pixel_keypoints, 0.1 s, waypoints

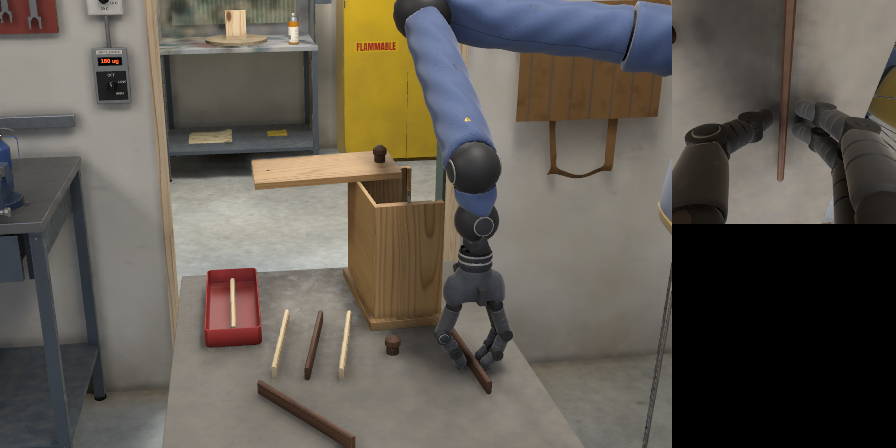R 249 241 1592, 2 94 33, 98 -8 16, 21, tips 0 -23 177, 15 22 178, -15 21 178. Base. Camera 797, -1 -94 -34

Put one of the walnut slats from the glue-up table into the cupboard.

R636605500625695500643693500t500505500i500495500m500496501 B500500500
